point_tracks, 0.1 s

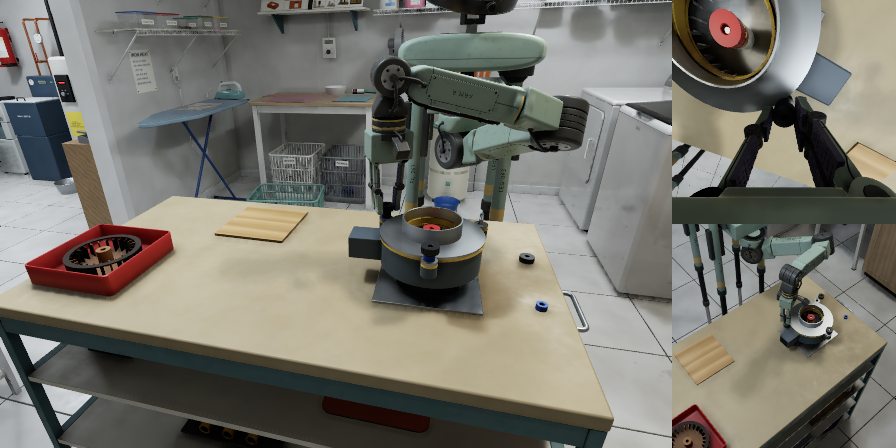R 105 -45 827, 3 91 42, -98 11 -18, 27. Base. Camera 456, -3 -91 -42
0: (387.4, 143.6, 0.777)
1: (396.7, 199.9, 0.832)
2: (374.9, 202.3, 0.823)
base: (0.000, 0.000, 0.000)

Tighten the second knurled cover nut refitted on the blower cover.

0: (387.2, 143.7, 0.776)
1: (394.6, 201.8, 0.822)
2: (376.8, 200.5, 0.831)
